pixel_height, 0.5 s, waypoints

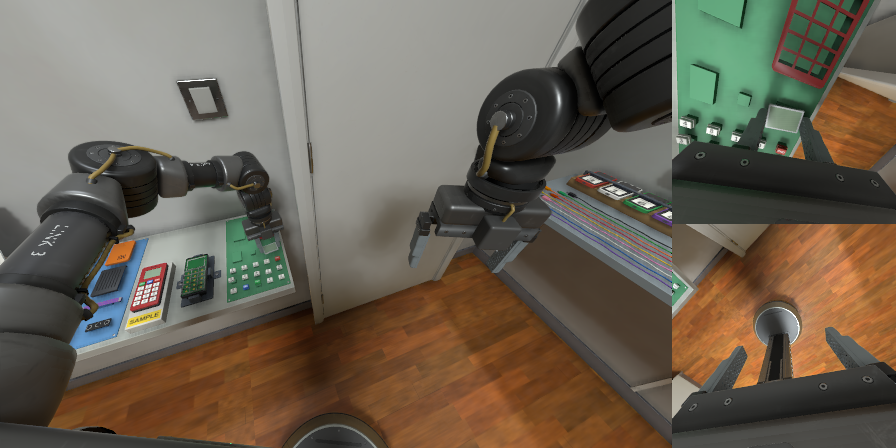R 180 275 208, 0 100 0, 100 0 -7, 110. L -223 572 495, 0 100 0, 88 0 47, 46. Camera 595, 0 69 72, 100 0 0

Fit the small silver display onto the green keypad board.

R453260320 L256244042500500499490
